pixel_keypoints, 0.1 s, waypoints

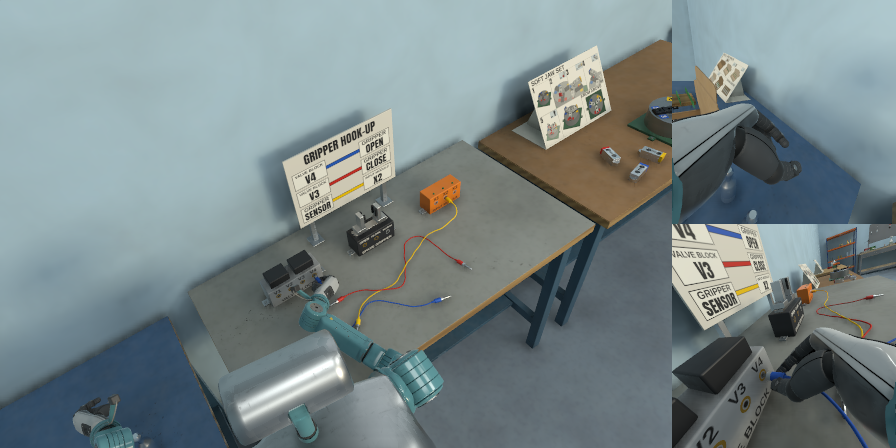R -57 191 1581, -36 -9 93, 84 -46 28, 0, tips 14 36 124, 16 58 125, 7 45 63. L -578 441 1183, -3 -19 98, 98 -19 0, 15, tips 15 -26 124, 15 -68 125, 6 -43 74. Base. Camera 1301, -14 -68 -72

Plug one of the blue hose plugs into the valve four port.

R493591504476584503484577505t505533483i507466481m500500500 L246803502278757502261762501t501500500i500501500m500500500 B500500500
